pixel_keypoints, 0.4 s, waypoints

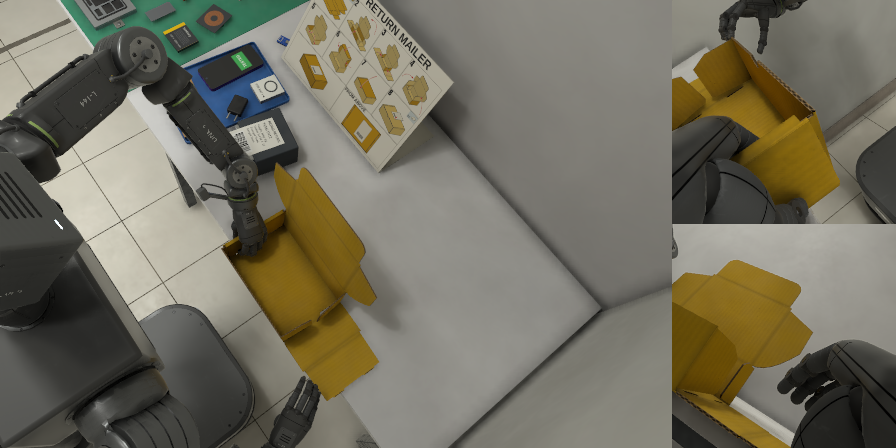R -79 347 1103, 24 -52 82, 42 -70 -57, 59, tips 12 3 105, 18 75 106, 3 75 105, -11 75 102, -22 74 92. L -219 49 1211, -32 45 83, -50 -83 26, 6, tips 15 -33 102, 17 -51 104, 4 -52 104, -11 -49 102, -24 -51 92. Base. Camera 1934, 11 -36 -93

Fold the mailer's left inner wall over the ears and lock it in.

R438835548447764535469752537t500500500i500500500r500500500l499503499 L413498509401529505404539507t498495499i500503499m500500499r500501499l501499500
